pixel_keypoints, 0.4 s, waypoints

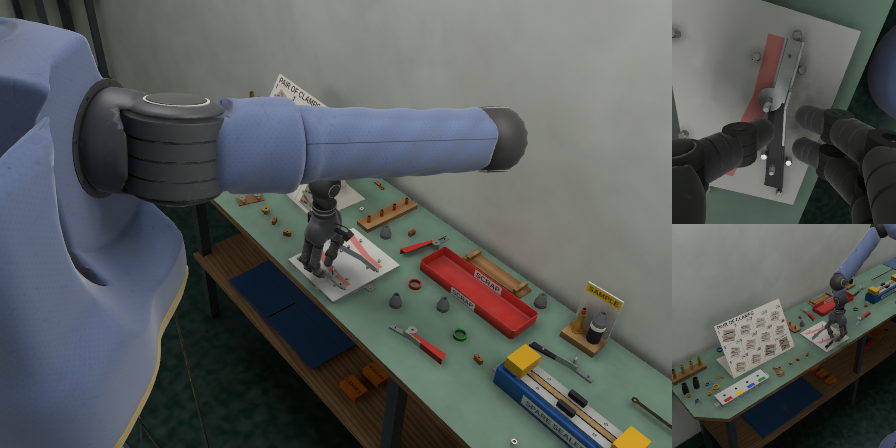R -33 106 1647, -3 76 65, -64 49 -59, 16, tips 0 -20 176, 15 19 178, -15 18 178. Base. Camera 1163, 2 -78 -63

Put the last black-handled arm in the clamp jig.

R502492472507539475496552472t500499501i500501500m500501501 B500500500
